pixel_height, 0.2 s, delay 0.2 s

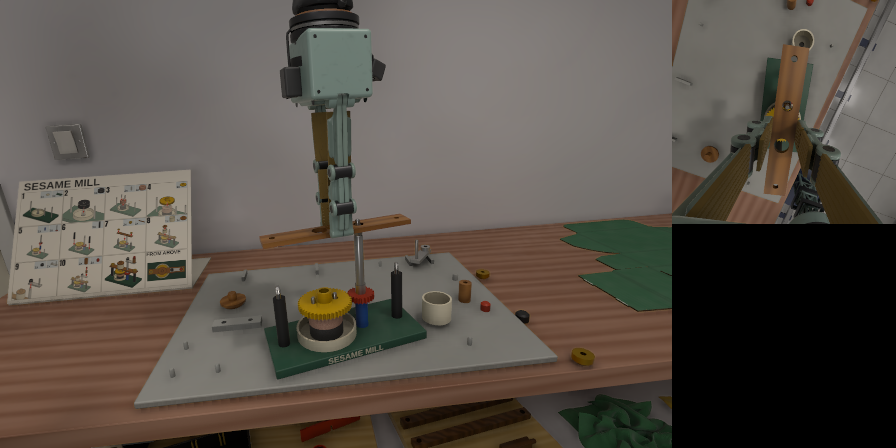R -9 150 520, 0 100 0, 33 0 -95, 35. Base. Camera 372, -2 30 95, 100 6 0

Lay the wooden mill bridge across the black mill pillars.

R336230198500500500496 B500500500
